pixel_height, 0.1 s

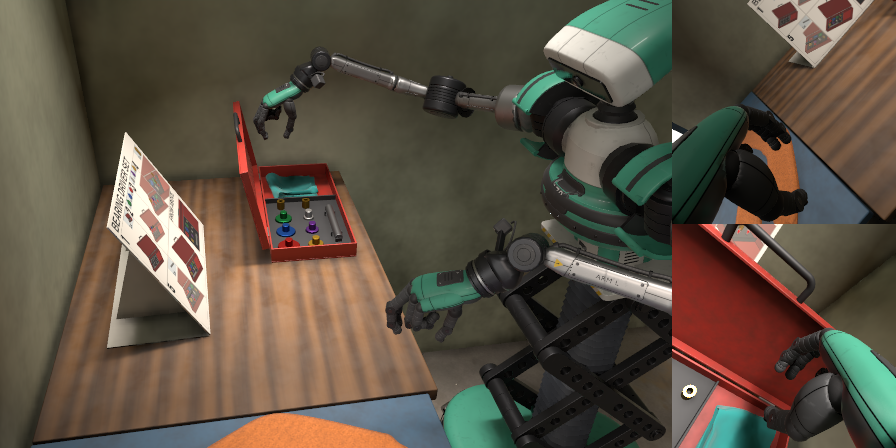R -138 618 1485, -6 100 -1, -98 -6 -17, 39, tips 15 20 124, 24 74 125, 6 74 125, -10 40 66, -21 39 59. L 152 643 756, -17 98 2, 97 17 -14, 54, tips 15 -12 124, 24 -81 125, 6 -81 125, -10 -40 66, -22 -39 59. Base. Camera 810, 1 51 86, 100 -3 0

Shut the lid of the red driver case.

R272115248499500504501t500499500i500500500m500500500r500500500l501500500 L419328168500500500501t500500500i500500500m500500500r500500500l500500500 B500500500
